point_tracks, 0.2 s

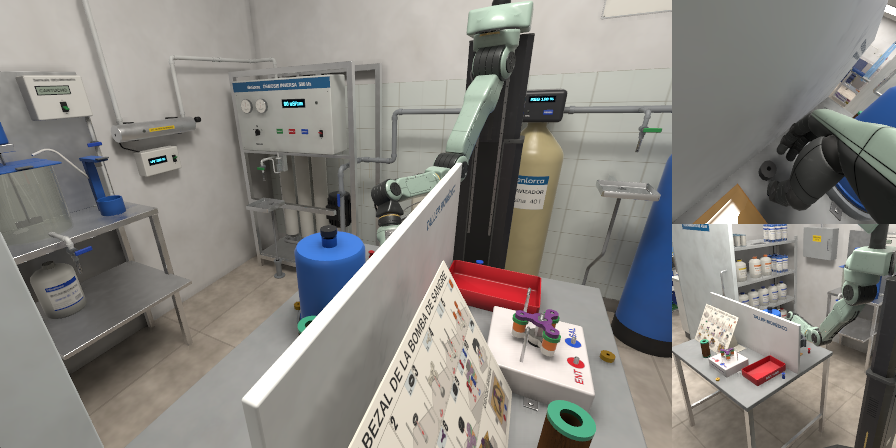R 192 166 916, 20 92 33, -16 36 -92, 44, tips 20 24 148, 31 87 150, 8 87 149, -13 48 80. Base. Camera 576, -5 -92 -38
0: (398.0, 243.8, 0.876)
1: (403.8, 276.9, 0.945)
2: (404.5, 289.2, 0.887)
3: (0.020, 0.024, 0.148)
4: (0.031, 0.087, 0.150)
5: (0.008, 0.087, 0.149)
6: (-0.013, 0.048, 0.080)
base: (0.000, 0.000, 0.000)

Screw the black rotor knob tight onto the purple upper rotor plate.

0: (403.0, 251.2, 0.869)
1: (407.6, 283.0, 0.941)
2: (409.5, 296.3, 0.883)
3: (0.020, 0.025, 0.149)
4: (0.031, 0.088, 0.150)
